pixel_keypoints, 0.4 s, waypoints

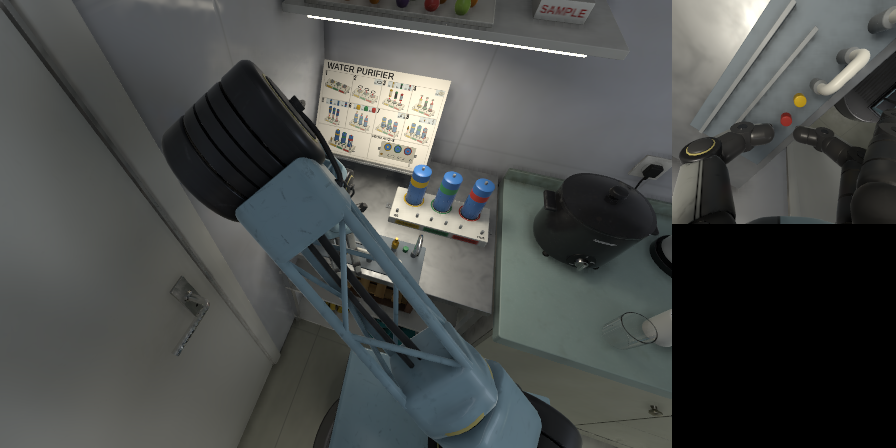R -5 62 977, 0 60 80, 34 75 -56, 22, tips 0 -24 158, 30 123 158, 0 21 160, -30 122 159. Base. Camera 1673, 0 -59 -81

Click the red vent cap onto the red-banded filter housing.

R498504521495527522501545517t500500500i500502499m500500500r500502498 B500500500
